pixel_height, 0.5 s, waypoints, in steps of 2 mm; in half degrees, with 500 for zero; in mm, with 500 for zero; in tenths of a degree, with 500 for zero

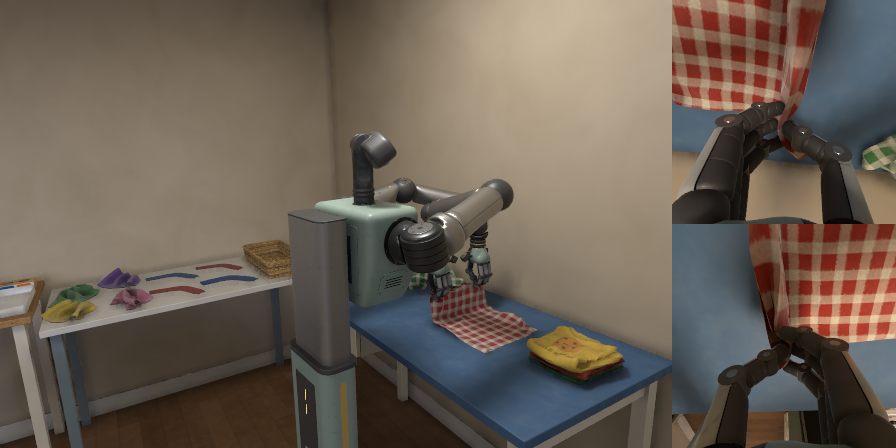R 350 608 1549, 6 100 3, 51 -1 -86, 0, tips 0 -4 141, 23 3 144, 0 13 147, -23 4 144. L 529 608 1655, 0 100 0, -52 0 85, 1, tips 0 6 141, 23 -8 145, 0 -13 147, -23 -5 144. Base. Camera 1559, -1 21 98, 100 5 0

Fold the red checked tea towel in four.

R437293476500500500500t500515492i500495498m500484494r500493497 L477281476500500500499t500486492i500509496m500515494r500506497 B500500500
